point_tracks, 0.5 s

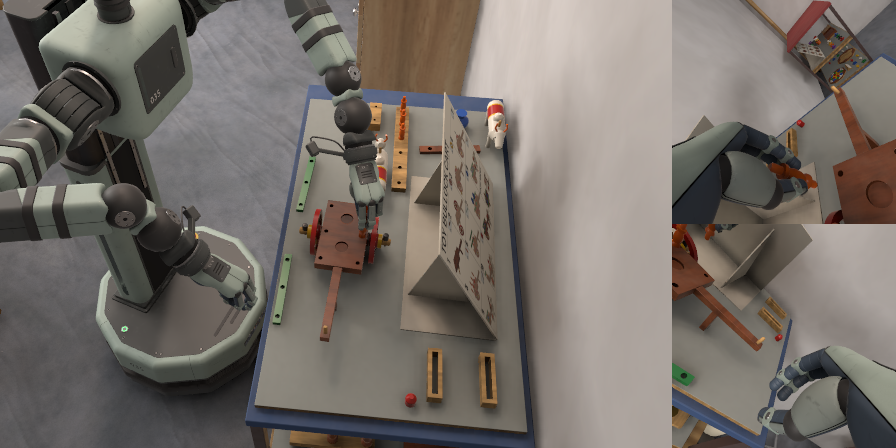R -173 133 1152, 6 65 76, 94 21 -25, 18, tips 13 24 105, 19 55 106, 5 54 106, -9 33 55. L 53 -6 1271, 4 76 65, -27 -62 74, 8, tips 13 -29 105, 20 -49 105, 6 -50 106, -8 -35 51. Base. Camera 1171, 2 -62 -78
0: (223.3, 257.2, 1.061)
1: (226.8, 296.2, 1.157)
2: (246.3, 301.2, 1.147)
3: (0.013, 0.024, 0.105)
4: (0.019, 0.055, 0.106)
5: (0.005, 0.054, 0.106)
6: (-0.009, 0.033, 0.055)
10: (361.6, 169.7, 1.193)
11: (360.0, 215.7, 1.281)
12: (364.3, 224.5, 1.261)
13: (0.013, -0.029, 0.105)
14: (0.020, -0.049, 0.105)
15: (0.006, -0.050, 0.106)
16: (-0.008, -0.035, 0.051)
base: (0.000, 0.000, 0.000)

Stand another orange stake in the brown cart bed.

0: (223.6, 257.0, 1.061)
1: (226.9, 296.0, 1.157)
2: (246.6, 301.1, 1.148)
5: (0.004, 0.053, 0.106)
6: (-0.009, 0.033, 0.056)
10: (355.9, 199.5, 1.210)
11: (355.1, 244.7, 1.294)
12: (357.8, 251.3, 1.279)
13: (0.013, -0.037, 0.103)
14: (0.019, -0.046, 0.105)
15: (0.005, -0.047, 0.105)
